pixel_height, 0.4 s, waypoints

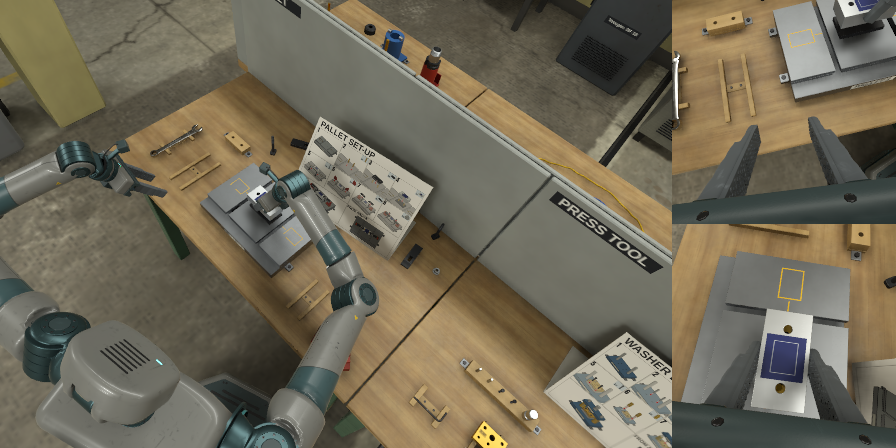R -112 1138 730, -36 86 35, 70 0 72, 56. L -426 1056 713, 41 85 34, 65 0 -76, 60. Base. Camera 1239, 9 86 50, 99 -10 0

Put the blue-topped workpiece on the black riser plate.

R264201096500500500490 L154184183 B500500500
